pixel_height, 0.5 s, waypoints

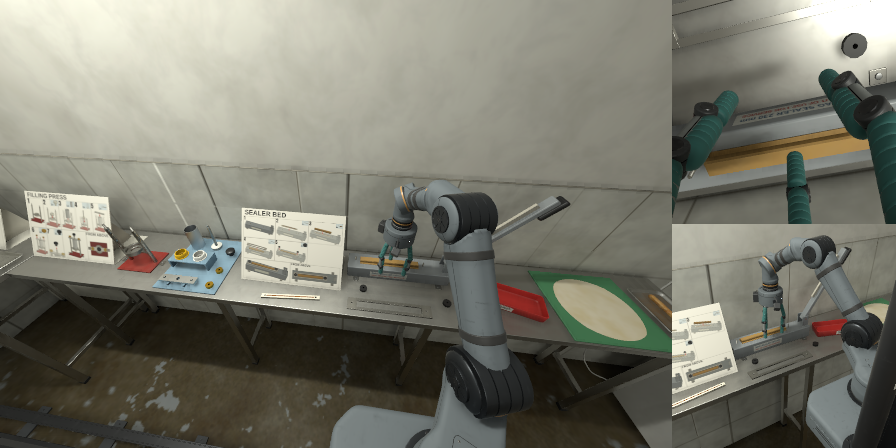R 208 646 550, 0 100 -1, -92 -1 -39, 79. Camera 776, 0 63 78, 100 0 0

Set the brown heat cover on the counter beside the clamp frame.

R389253120501500500500
